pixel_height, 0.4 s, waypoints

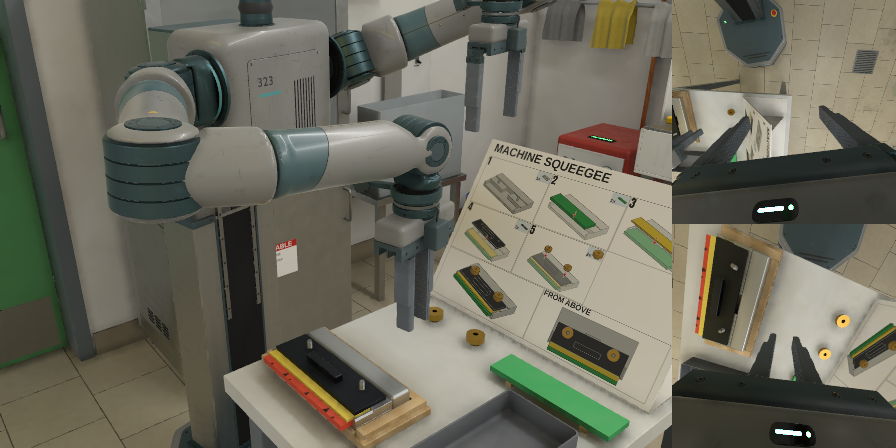R 103 493 804, 1 100 0, 66 0 75, 30. L 279 283 1145, 0 100 0, 66 0 75, 128. Base. Camera 579, -1 39 92, 100 2 0

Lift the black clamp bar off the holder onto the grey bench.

R322341086500524500500 L491116296500500500500 B500500500
